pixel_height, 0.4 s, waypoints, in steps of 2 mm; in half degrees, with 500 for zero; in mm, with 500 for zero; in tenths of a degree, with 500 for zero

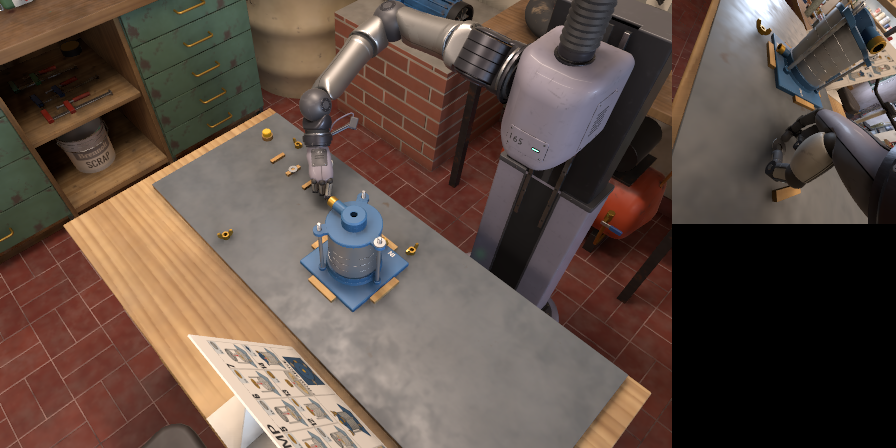R -46 874 789, 0 100 0, 5 0 -100, 9, tips 14 24 91, 15 52 92, 5 38 54, -9 36 48. Base. Camera 1755, -2 78 62, 100 3 0

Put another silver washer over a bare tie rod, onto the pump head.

R338166510500445499491t500503498i500496498m500500500r500500500 B500500500
